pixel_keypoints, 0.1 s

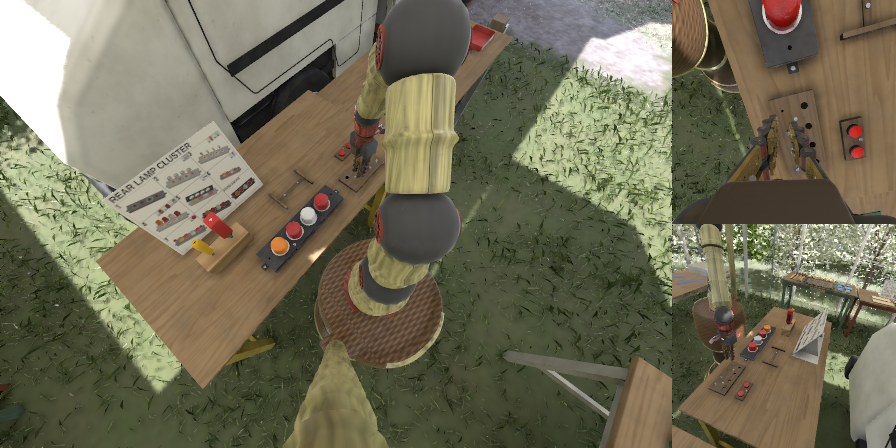R 93 -218 953, -1 40 92, -62 -72 31, 18. Base. Camera 897, 0 -39 -92

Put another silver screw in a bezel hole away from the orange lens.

R530386539529420535523411534 B500500500
